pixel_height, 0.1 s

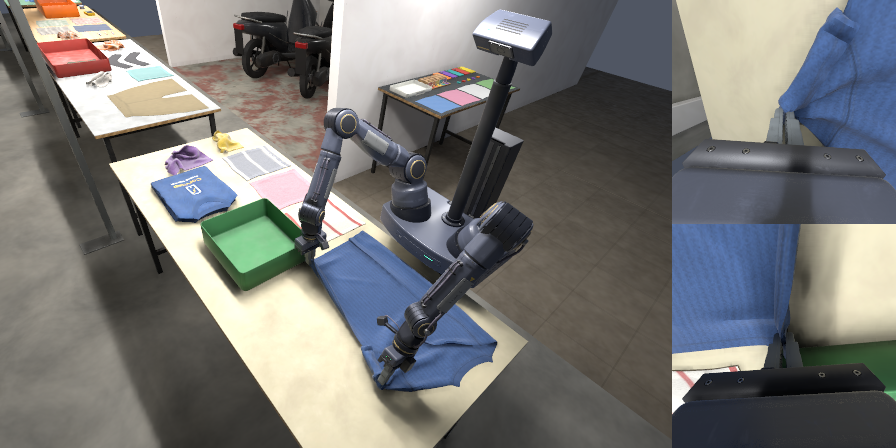R -23 1000 970, 0 100 0, -77 0 -64, 5. L 210 987 510, -31 92 -25, 71 40 58, 4. Base. Camera 1045, 5 64 76, 100 -8 0

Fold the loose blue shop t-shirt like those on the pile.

R309259045500500500499 L382379051510500488496 B500500500
